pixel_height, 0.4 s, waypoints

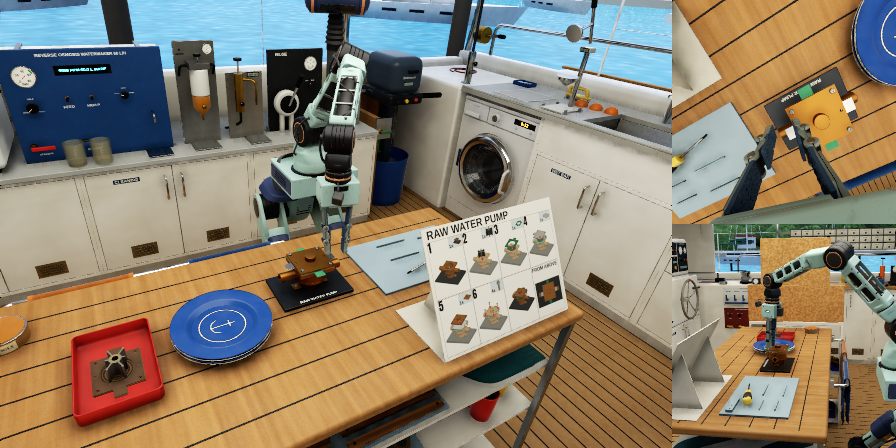R 29 610 946, 2 100 -5, -97 1 -26, 31. Base. Camera 745, 2 50 87, 100 -5 0

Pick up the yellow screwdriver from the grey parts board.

R345234131488419491517 B500500500
